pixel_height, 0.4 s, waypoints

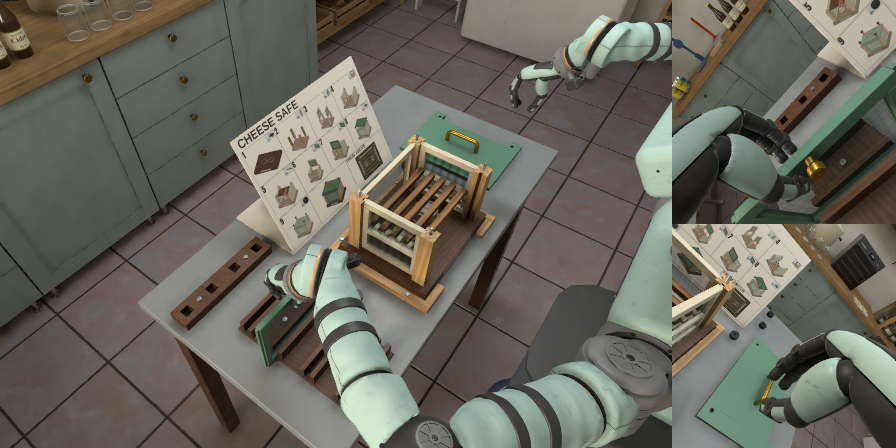R 409 642 897, 1 100 0, -75 1 67, 18, tips 13 24 104, 20 54 106, 5 54 105. L -90 764 482, 0 100 0, 80 0 -61, 23, tips 12 -21 105, 20 -57 105, 6 -57 106. Base. Camera 917, 0 76 65, 100 0 0

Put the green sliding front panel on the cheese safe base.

R523104276500500500501t499500500m500500500 L288297152499500500489t501493500i500505500m500506500 B500500500
